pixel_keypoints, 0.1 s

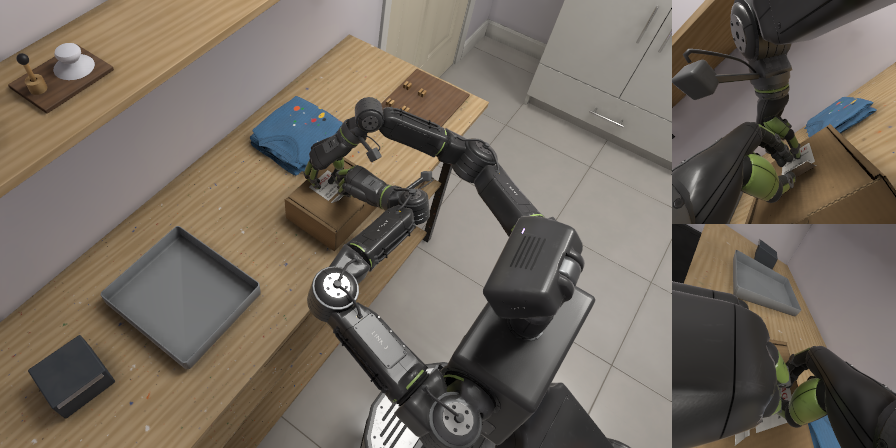R -27 -110 1440, -5 58 82, -96 21 -20, 19, tips 16 33 123, 24 68 124, 6 66 124, -10 41 63, -21 39 57. L 28 -91 1403, -45 18 87, 64 74 18, 13, tips 14 -32 124, 23 -60 125, 7 -60 125, -10 -41 59, -22 -42 53. Base. Camera 2015, 3 -57 -82

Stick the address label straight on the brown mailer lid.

R490390503499433504479439503t499490502i500503501m500505501r500500503l500500502 L534427500515454501505435500t501505502i501499500m499499501r500500505l501502505 B500500500
